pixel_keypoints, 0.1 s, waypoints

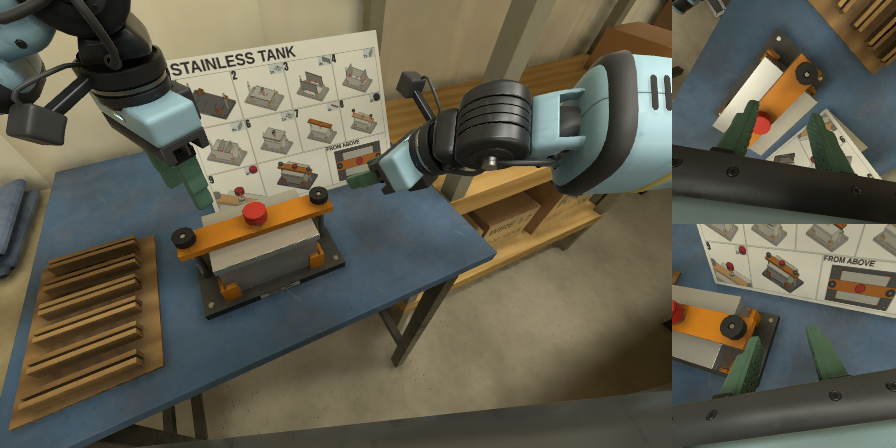R 48 -84 481, -56 8 82, 64 -59 49, 47. L -187 -46 366, 0 64 77, -79 -47 39, 52. Base. Head -5 50. Camera 465, 0 -64 -77

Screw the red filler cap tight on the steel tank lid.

done
